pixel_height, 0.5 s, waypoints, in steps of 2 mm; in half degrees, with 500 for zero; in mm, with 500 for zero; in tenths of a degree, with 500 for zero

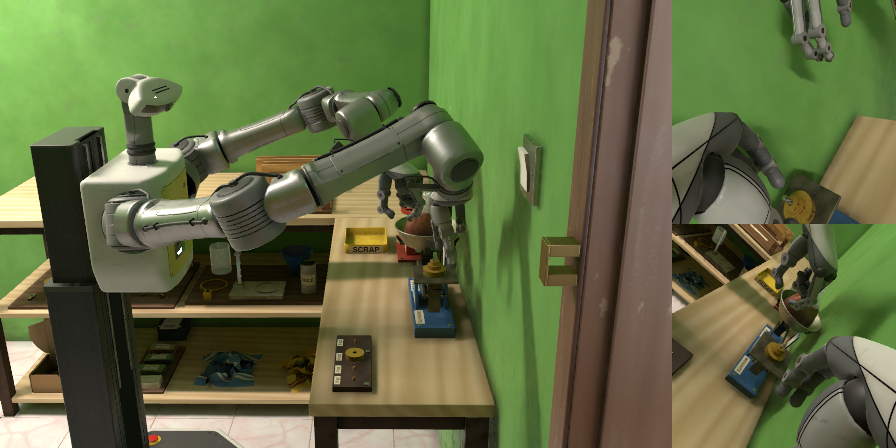R 188 469 1180, 11 99 0, 5 0 100, 69, tips 12 8 134, 26 93 136, 7 93 136, -11 43 71. L 127 488 1425, 4 100 -2, -84 4 54, 17, tips 16 -27 122, 18 -74 124, 7 -47 79, -11 -44 71. Base. Camera 1556, -1 33 94, 100 3 0

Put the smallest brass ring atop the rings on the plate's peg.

R446250543500500500501t500500500i500500500m500500500r500500500 L384208545500500501501t500499500m500500501r500500500 B500500500
